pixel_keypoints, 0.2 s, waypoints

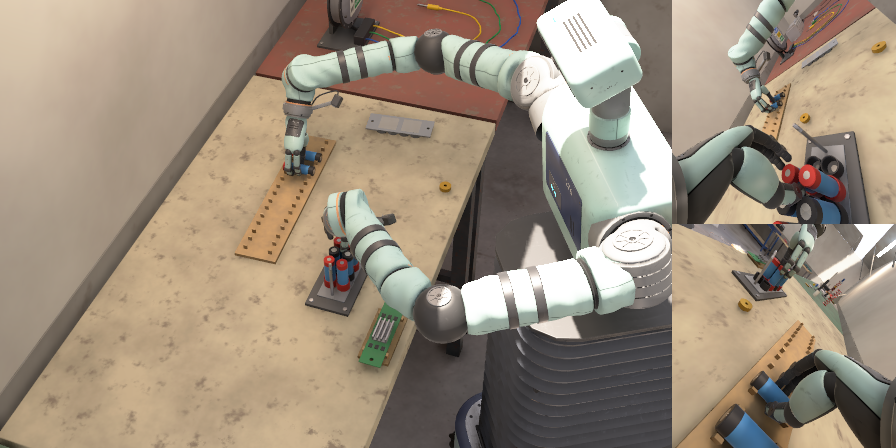R -82 -126 2083, 4 70 71, -31 69 -66, 16, tips 13 24 105, 18 53 106, 4 53 105. L 6 32 1845, 5 68 73, 38 66 -64, 30, tips 12 -18 105, 17 -61 105, 3 -60 106. Base. Camera 1422, -5 -70 -71

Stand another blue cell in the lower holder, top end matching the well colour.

R458351500464409497460419502t502520493i499486495m500492497 L499459500508538499497509501t501501500i500500500m501499500 B500500500
